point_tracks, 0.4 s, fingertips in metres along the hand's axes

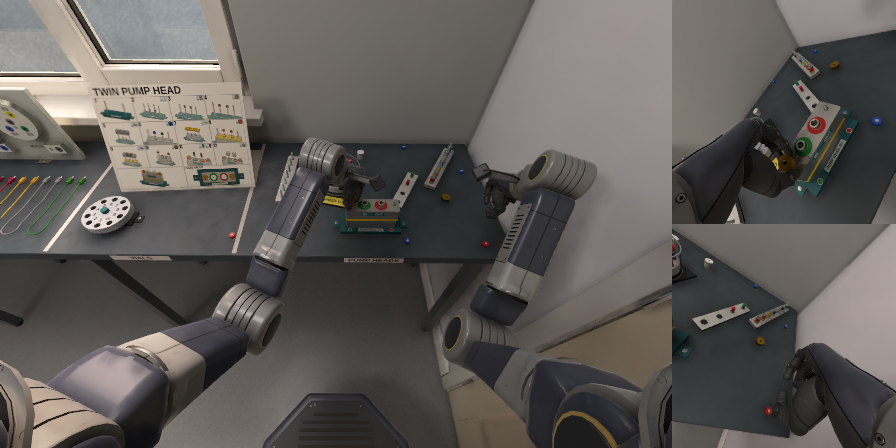R 363 -36 671, -1 62 78, 24 -76 61, 5, tips 17 32 107, 18 62 108, 6 43 74, -9 40 66, -21 39 59. L 40 -61 725, -1 62 78, -45 70 -56, 18, tips 15 -30 124, 24 -63 126, 6 -63 125, -9 -40 59, -21 -40 53. Base. Head 0 52. Camera 636, 0 -61 -79
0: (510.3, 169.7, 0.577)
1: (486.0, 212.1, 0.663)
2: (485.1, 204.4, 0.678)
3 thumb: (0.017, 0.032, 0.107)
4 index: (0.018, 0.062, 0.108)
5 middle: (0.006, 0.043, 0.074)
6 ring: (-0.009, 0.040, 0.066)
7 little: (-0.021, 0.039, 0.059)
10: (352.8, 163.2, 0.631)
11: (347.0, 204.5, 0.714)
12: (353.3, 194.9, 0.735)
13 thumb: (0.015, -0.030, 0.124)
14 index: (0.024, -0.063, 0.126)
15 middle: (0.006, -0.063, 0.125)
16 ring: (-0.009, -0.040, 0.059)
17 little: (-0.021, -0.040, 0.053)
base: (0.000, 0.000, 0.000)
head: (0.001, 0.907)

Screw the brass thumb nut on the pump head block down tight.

0: (510.3, 169.7, 0.577)
1: (486.0, 212.0, 0.663)
2: (485.1, 204.5, 0.678)
3 thumb: (0.017, 0.033, 0.106)
7 little: (-0.021, 0.039, 0.060)
10: (352.6, 163.0, 0.631)
11: (344.8, 202.8, 0.717)
12: (355.9, 196.1, 0.732)
13 thumb: (0.015, -0.028, 0.124)
14 index: (0.024, -0.064, 0.126)
15 middle: (0.006, -0.064, 0.125)
16 ring: (-0.009, -0.040, 0.060)
17 little: (-0.021, -0.040, 0.054)
